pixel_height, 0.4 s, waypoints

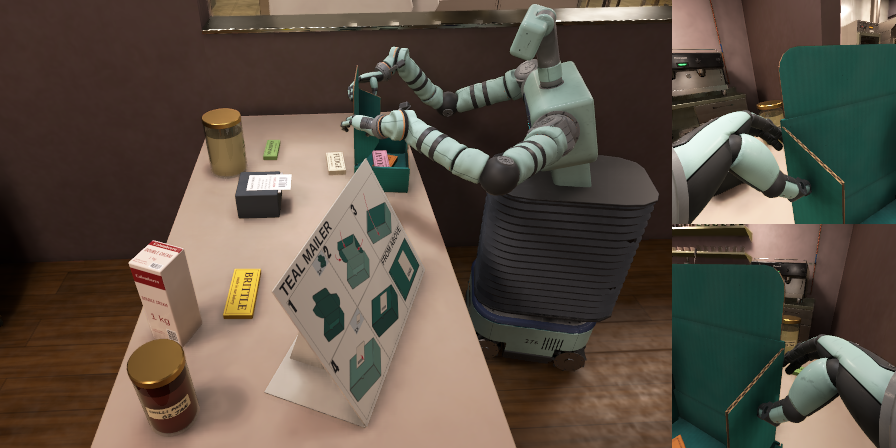R 80 648 1581, -21 70 -68, -97 -23 6, 51, tips 12 8 104, 18 71 106, 4 71 105. L 57 646 1343, -13 69 72, 94 31 -12, 50, tips 12 -7 105, 18 -70 105, 3 -71 106. Base. Camera 851, -1 59 80, 100 1 0

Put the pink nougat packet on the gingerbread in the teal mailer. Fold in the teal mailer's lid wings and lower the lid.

R365100201498499528487t501507500i500495500m500492500 L362128202507501523485t501493500i500508500m500509500 B500500500
